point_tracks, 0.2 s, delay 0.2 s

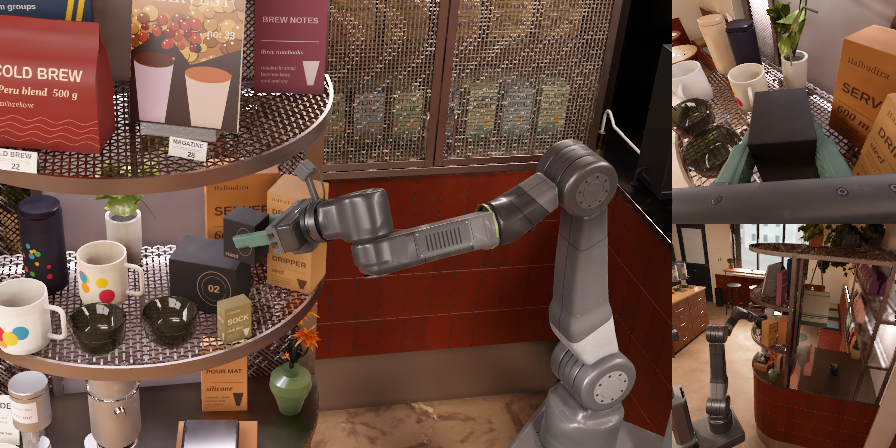R -142 15 1714, -84 14 53, 43 -43 79, 49. Camera 2292, 4 -87 -50
0: (309.0, 221.8, 1.651)
1: (238.9, 241.4, 1.687)
2: (259.7, 223.1, 1.742)

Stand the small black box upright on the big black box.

0: (278.7, 214.5, 1.673)
1: (210.5, 233.5, 1.710)
2: (231.0, 216.4, 1.763)
